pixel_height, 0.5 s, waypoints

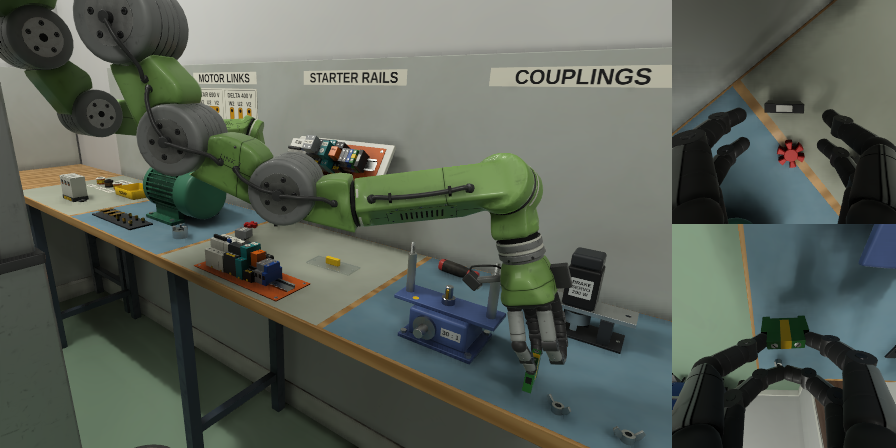R 306 360 524, 29 94 -18, 54 0 84, 36, tips 18 -23 146, 18 29 148, -18 5 139, -18 -5 139. L -222 375 1367, 17 99 4, 23 0 -97, 81, tips 19 48 147, 18 -48 147, -18 -48 147, -18 48 147. Base. Camera 439, 0 30 95, 100 -1 0

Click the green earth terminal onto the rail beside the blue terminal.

R493278181500502500485t500534481i500448467m500476484r500524484 L266205065500500500499t500500500i500500500m500501500r500500500 B500500500
